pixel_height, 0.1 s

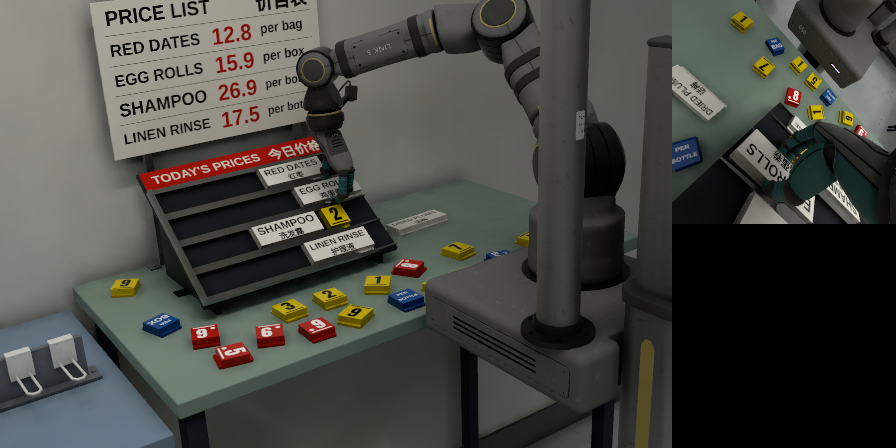R -38 450 1433, -27 84 47, 44 54 -72, 34, tips 13 16 104, 18 63 105, 3 63 105. Base. Camera 574, -2 34 94, 100 7 0

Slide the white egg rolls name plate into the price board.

R330186123500500500485t500510498i499493499m500496499 B500500500
